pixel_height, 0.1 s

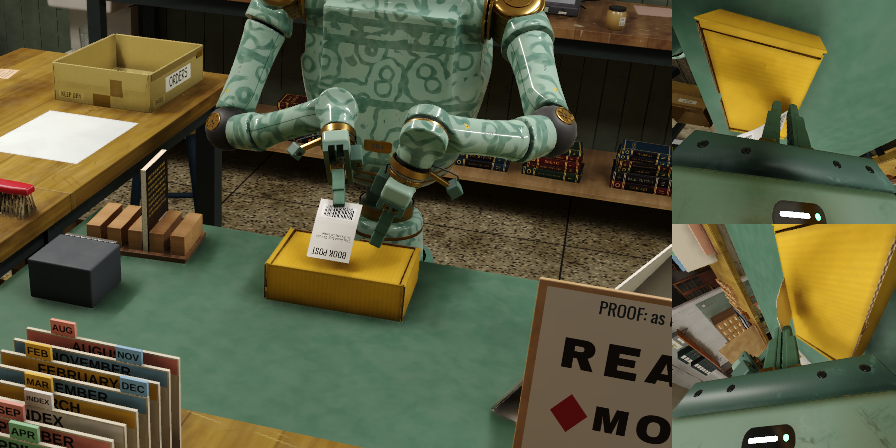R 42 678 1592, 5 56 -83, 14 82 56, 0. L 110 704 1507, -30 95 7, -25 -1 -97, 10. Base. Camera 839, 2 41 91, 100 -5 0

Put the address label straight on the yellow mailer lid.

R339209145500500500501 L377236135 B500500500
